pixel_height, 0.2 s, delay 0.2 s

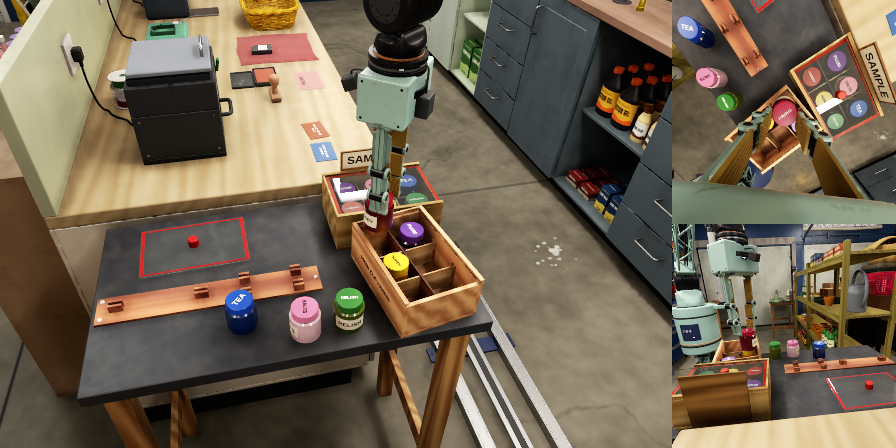R 92 554 748, -1 100 1, 45 0 89, 47. Base. Camera 740, 0 64 76, 100 0 0

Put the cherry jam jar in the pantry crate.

R387193183500494499492 B500500500
